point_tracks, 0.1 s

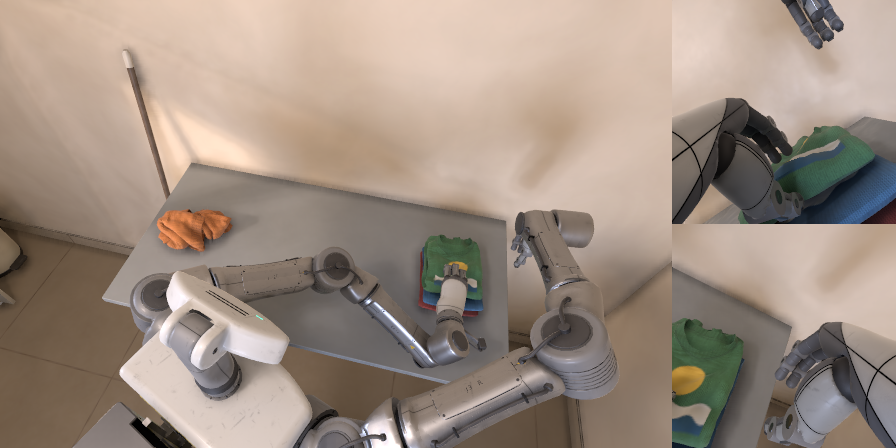R 482 81 1089, -17 70 69, 35 -61 71, 43, tips 14 21 134, 25 80 135, 7 80 135, -11 80 132. L 336 172 1177, 14 -9 99, -17 98 12, 44, tips 14 -21 134, 25 -81 135, 6 -81 135, -11 -81 131. Base. Camera 1104, 1 -62 -79
0: (540.2, 221.7, 1.005)
1: (516.3, 261.6, 1.066)
2: (517.2, 245.8, 1.111)
3: (0.014, 0.021, 0.134)
4: (0.025, 0.080, 0.135)
5: (0.007, 0.080, 0.135)
6: (-0.011, 0.080, 0.132)
10: (458.6, 293.9, 1.059)
11: (450.0, 293.5, 1.181)
12: (454.4, 272.1, 1.174)
13: (0.014, -0.021, 0.134)
14: (0.025, -0.081, 0.135)
15: (0.006, -0.081, 0.135)
16: (-0.011, -0.081, 0.131)
base: (0.000, 0.000, 0.000)

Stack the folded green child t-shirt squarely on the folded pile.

10: (458.1, 292.6, 1.064)
11: (450.2, 290.2, 1.185)
12: (453.8, 272.6, 1.178)
13: (0.014, -0.031, 0.133)
14: (0.025, -0.075, 0.135)
15: (0.007, -0.078, 0.135)
16: (-0.011, -0.076, 0.131)
